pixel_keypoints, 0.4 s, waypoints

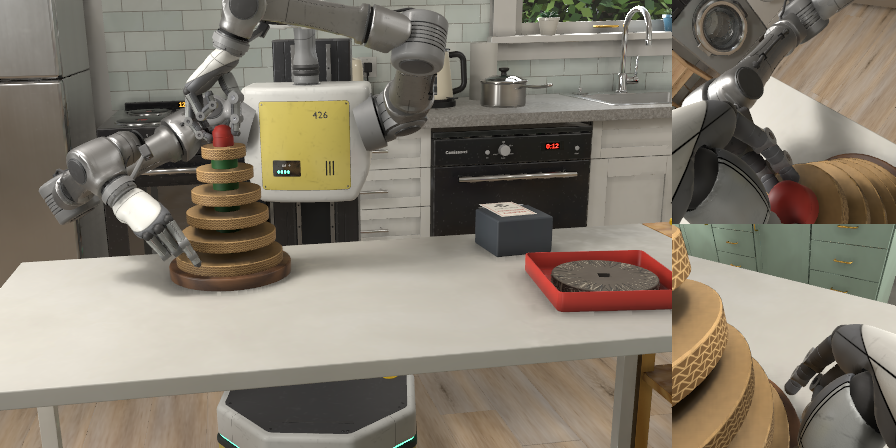R -270 52 1399, 52 71 48, 46 24 -86, 52, tips 11 4 134, 16 97 135, 7 47 80, -11 43 71. L -208 -169 1409, 24 95 19, 95 -19 -24, 31, tips 15 -26 134, 26 -73 135, 6 -74 135, -12 -47 60. Base. Camera 1240, -2 -97 -25

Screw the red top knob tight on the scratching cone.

R310473502346537499357551503t500500500m500500500r500500500 L378263512390359494383362508t499483496i499508498m500510497r500500500 B500500500
